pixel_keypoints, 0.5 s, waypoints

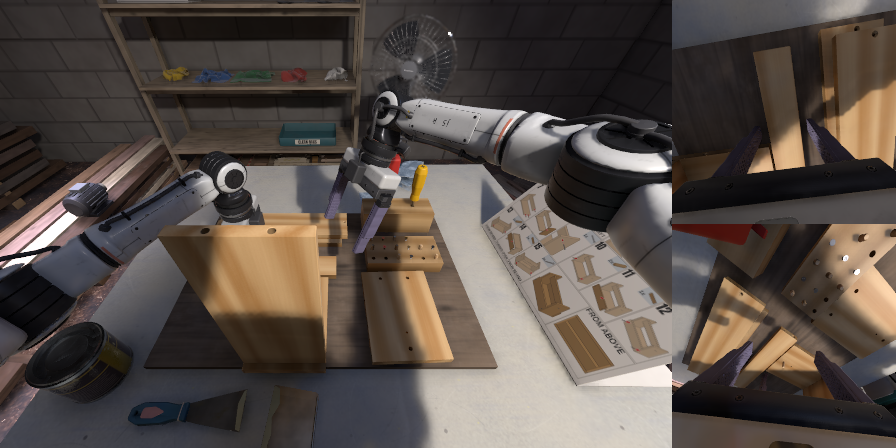R 18 12 574, -33 81 49, 50 59 -63, 115. L -198 99 623, 0 73 68, 1 -68 73, 84. Base. Head 0 43. Camera 529, 0 -73 -68

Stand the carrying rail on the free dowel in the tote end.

R527436500492481500523535500 L408510509422546486416578534 B500500500 E501500
